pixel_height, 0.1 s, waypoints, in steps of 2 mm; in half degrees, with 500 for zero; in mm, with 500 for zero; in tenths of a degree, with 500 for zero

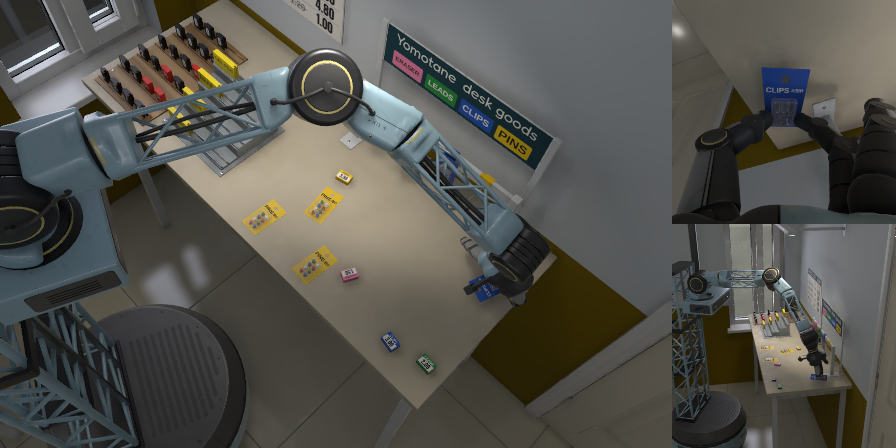R 420 1184 558, 19 94 27, -43 -16 89, 28, tips 0 -27 176, 30 110 169, 0 24 178, -30 107 171. Base. Camera 2087, 3 86 50, 100 -4 0

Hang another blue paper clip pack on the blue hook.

R486278457525529517486t500508498i500493504m500488496r500501499 B500500500
